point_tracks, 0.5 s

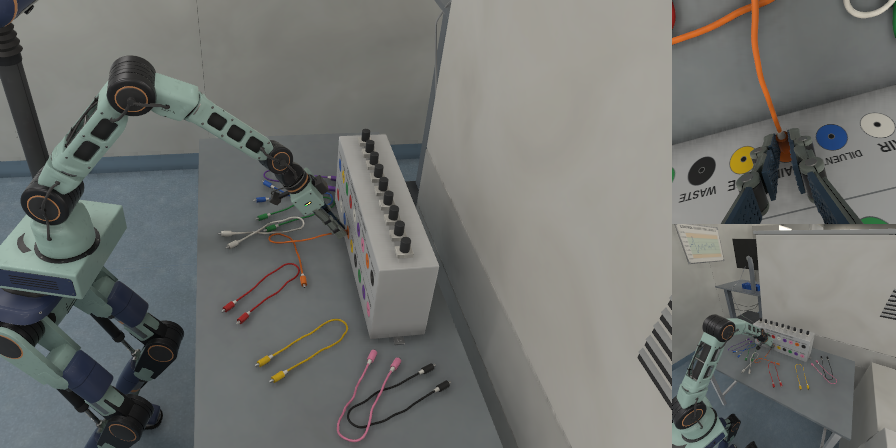R 6 11 1614, 52 59 62, -15 -65 75, 13. Base. Camera 1972, 5 -77 -64
0: (311.9, 198.7, 1.540)
1: (338.3, 231.5, 1.602)
2: (336.3, 223.1, 1.626)
base: (0.000, 0.000, 0.000)

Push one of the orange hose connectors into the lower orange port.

0: (311.2, 198.1, 1.539)
1: (338.1, 233.1, 1.594)
2: (335.1, 220.6, 1.631)
